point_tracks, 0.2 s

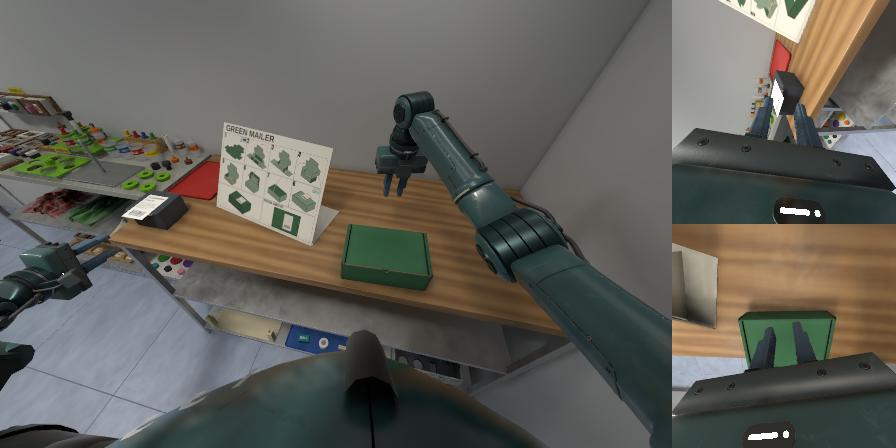R 151 -88 607, 0 65 76, 100 -2 2, 25. L -553 53 548, 7 -45 89, -2 89 45, 30. Base. Head 6 44. Camera 555, 0 -72 -69
0: (402.2, 149.7, 0.516)
1: (383.6, 190.1, 0.607)
2: (400.3, 189.8, 0.608)
10: (43.5, 278.1, 0.441)
11: (108.5, 253.8, 0.559)
12: (99.5, 235.9, 0.537)
base: (0.000, 0.000, 0.000)
head: (0.105, 0.768)

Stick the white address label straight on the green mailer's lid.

0: (402.1, 150.0, 0.516)
1: (383.6, 190.3, 0.607)
2: (400.3, 190.0, 0.608)
10: (14.7, 278.0, 0.433)
11: (85.5, 255.8, 0.553)
12: (76.4, 237.2, 0.533)
